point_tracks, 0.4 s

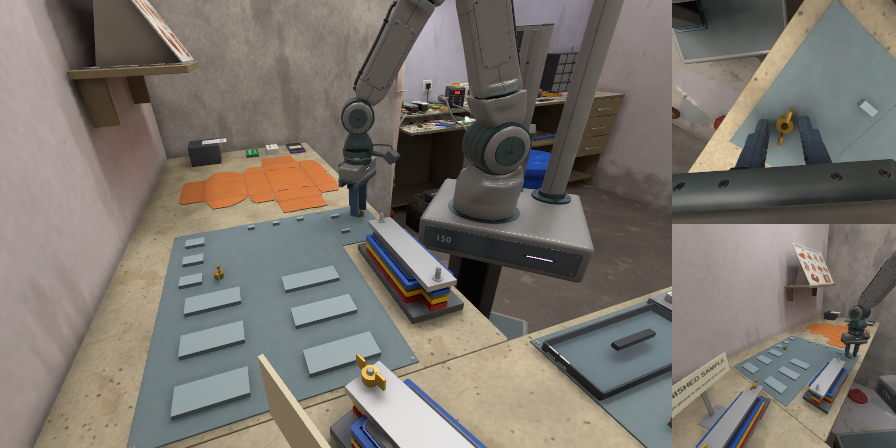R 56 -40 812, 4 88 47, -49 43 -76, 32. Base. Camera 371, -4 -88 -47
0: (357.0, 160.6, 0.756)
1: (361.9, 203.2, 0.832)
2: (352.8, 211.3, 0.793)
base: (0.000, 0.000, 0.000)

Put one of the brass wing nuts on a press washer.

0: (357.1, 163.1, 0.759)
1: (361.9, 205.4, 0.835)
2: (352.9, 213.6, 0.796)
